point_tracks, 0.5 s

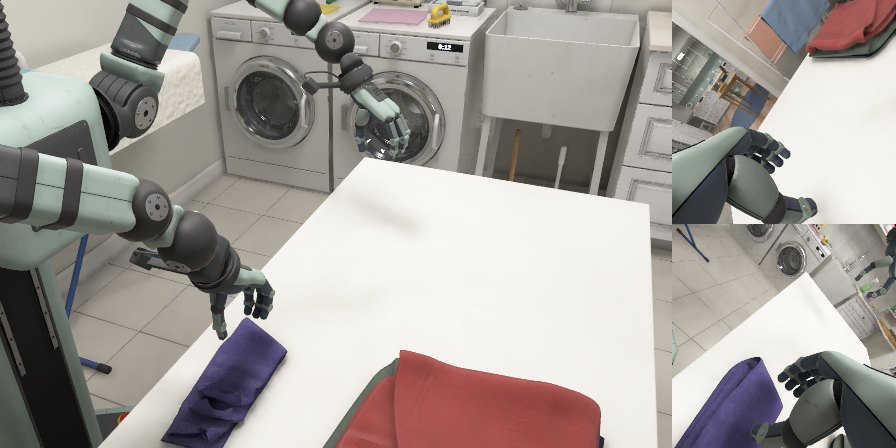R -140 136 867, -4 89 46, 50 -38 78, 51, tips 12 8 104, 18 71 105, 3 71 105, -11 71 102. L 75 -133 1102, 1 86 51, -85 -27 46, 49, tips 12 -8 105, 18 -70 106, 3 -70 105, -11 -71 102. Base. Camera 640, -1 -86 -51
0: (232.7, 245.3, 0.813)
1: (220.0, 332.1, 0.840)
2: (251.2, 307.2, 0.895)
3: (0.012, 0.008, 0.104)
4: (0.018, 0.071, 0.105)
5: (0.003, 0.071, 0.105)
6: (-0.011, 0.071, 0.102)
10: (378.3, 84.0, 1.040)
11: (359.9, 145.0, 1.118)
12: (393.8, 153.1, 1.086)
13: (0.012, -0.008, 0.105)
14: (0.018, -0.070, 0.106)
15: (0.003, -0.070, 0.105)
16: (-0.011, -0.071, 0.102)
base: (0.000, 0.000, 0.000)

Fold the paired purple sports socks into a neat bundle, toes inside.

0: (244.7, 249.8, 0.852)
1: (231.2, 333.2, 0.877)
2: (261.0, 310.0, 0.932)
3: (0.012, 0.007, 0.104)
5: (0.003, 0.072, 0.105)
10: (378.3, 84.0, 1.040)
11: (359.8, 145.0, 1.118)
12: (393.8, 153.1, 1.086)
13: (0.013, -0.008, 0.105)
15: (0.003, -0.071, 0.105)
